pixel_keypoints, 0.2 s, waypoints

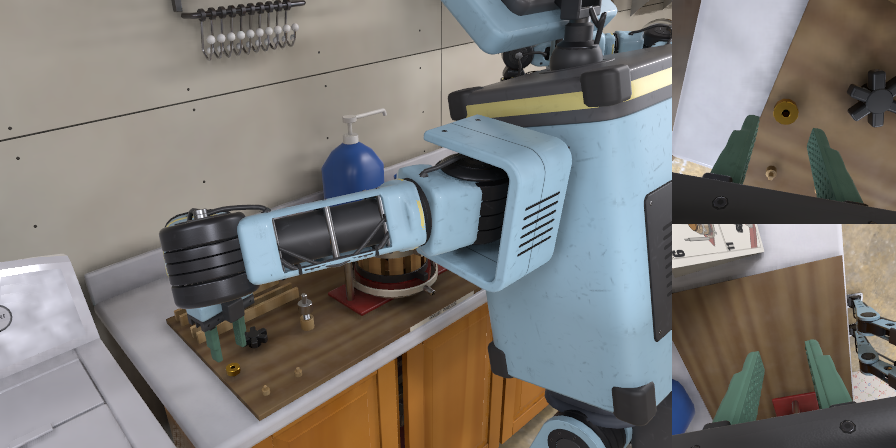R 442 -213 1378, 8 91 41, 64 27 -72, 38. L -195 223 999, 7 91 42, 66 -35 66, 44. Base. Camera 679, -8 -91 -42

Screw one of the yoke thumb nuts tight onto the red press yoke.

R676301500 L384614512406684508383707514 B500500500
